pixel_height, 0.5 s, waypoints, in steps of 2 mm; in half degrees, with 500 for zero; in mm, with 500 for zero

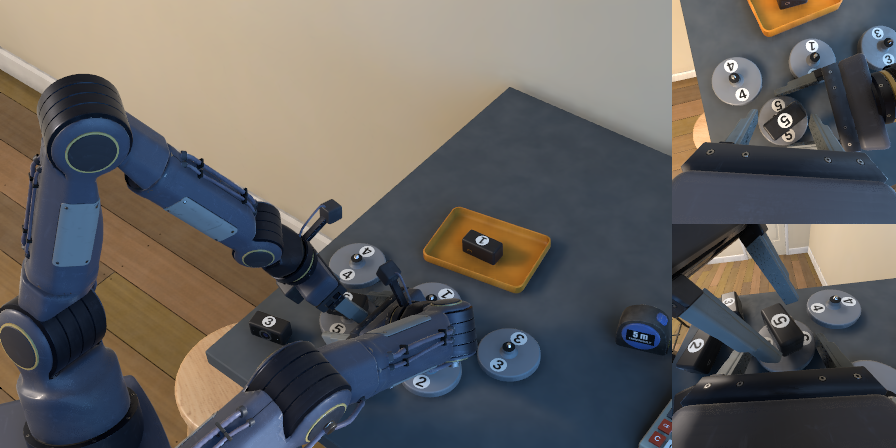R -111 1276 1081, -62 52 59, 69 0 72, 89. L -121 1233 1088, 43 87 23, 48 -1 -88, 74. Camera 2162, -8 70 71, 99 11 0

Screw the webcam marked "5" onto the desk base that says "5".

R353318443500500500484 L345298463502418500500
